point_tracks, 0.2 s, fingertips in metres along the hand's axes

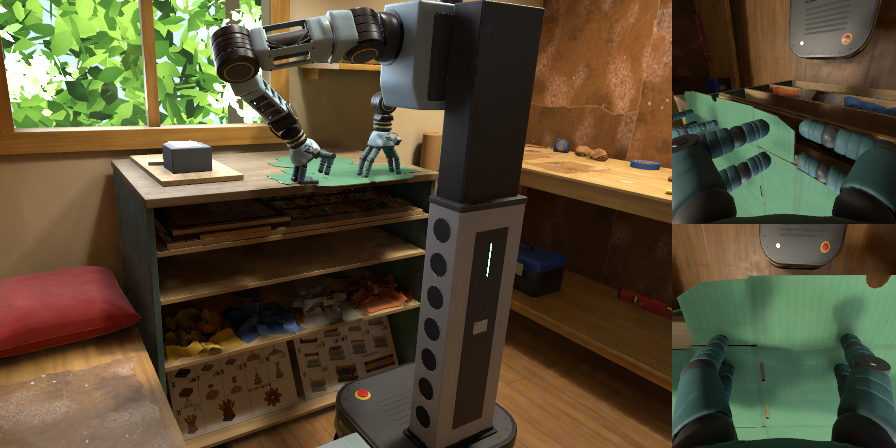R 142 -172 1653, -4 95 31, -84 13 -53, 112, tips 18 -66 131, 19 67 131, -19 66 130, -19 -66 131. L -43 -127 1462, 45 72 52, -73 64 -25, 25, tips 19 21 109, 19 -20 109, -19 -20 109, -19 20 109. Base. Camera 1180, 4 -96 -29
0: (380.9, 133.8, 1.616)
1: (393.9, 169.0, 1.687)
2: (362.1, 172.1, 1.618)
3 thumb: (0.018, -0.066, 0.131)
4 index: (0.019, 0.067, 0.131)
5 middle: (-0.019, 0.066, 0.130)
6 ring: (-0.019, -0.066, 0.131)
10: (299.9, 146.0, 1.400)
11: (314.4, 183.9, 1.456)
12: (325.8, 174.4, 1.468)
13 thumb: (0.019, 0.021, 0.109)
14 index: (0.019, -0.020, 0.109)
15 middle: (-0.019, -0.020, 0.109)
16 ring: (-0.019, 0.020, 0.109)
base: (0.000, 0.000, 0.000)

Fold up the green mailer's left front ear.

0: (381.6, 136.1, 1.616)
1: (393.6, 171.4, 1.685)
2: (364.1, 174.3, 1.620)
3 thumb: (0.019, -0.064, 0.132)
4 index: (0.019, 0.062, 0.132)
5 middle: (-0.019, 0.064, 0.131)
6 ring: (-0.019, -0.064, 0.132)
10: (300.7, 154.4, 1.401)
11: (316.9, 190.5, 1.462)
12: (327.6, 180.2, 1.473)
13 thumb: (0.019, 0.020, 0.109)
14 index: (0.019, -0.021, 0.109)
15 middle: (-0.019, -0.021, 0.109)
16 ring: (-0.019, 0.021, 0.109)
